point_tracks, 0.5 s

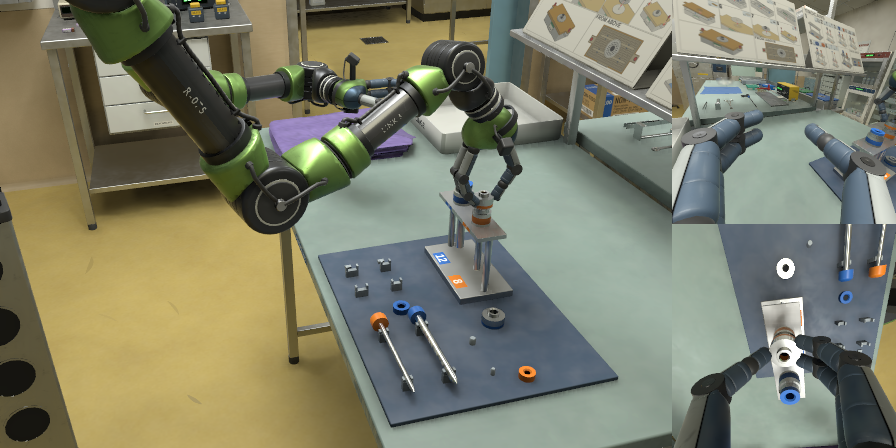R 248 -51 1161, 2 88 47, -98 12 -18, 24, tips 0 -22 144, 12 20 147, -12 19 146. L 145 -265 1442, 97 10 -22, -24 49 -84, 45, tips 0 32 145, 12 -31 146, -12 -31 146. Base. Camera 735, -2 -87 -50
0: (489.3, 124.9, 1.104)
1: (495.3, 191.1, 1.165)
2: (470.5, 194.1, 1.157)
3: (0.000, -0.022, 0.144)
4: (0.012, 0.020, 0.147)
5: (-0.012, 0.019, 0.146)
10: (348.4, 92.6, 1.469)
11: (402.0, 101.2, 1.415)
12: (406.9, 90.6, 1.470)
13: (0.000, 0.032, 0.145)
14: (0.012, -0.031, 0.146)
15: (-0.012, -0.031, 0.146)
base: (0.000, 0.000, 0.000)

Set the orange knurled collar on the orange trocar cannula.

0: (488.9, 128.7, 1.108)
1: (490.8, 195.1, 1.167)
2: (474.4, 197.1, 1.162)
3: (0.000, -0.008, 0.139)
4: (0.012, 0.006, 0.142)
5: (-0.012, 0.008, 0.142)
10: (348.3, 92.5, 1.469)
11: (401.9, 101.1, 1.415)
12: (406.8, 90.6, 1.470)
13: (0.000, 0.031, 0.146)
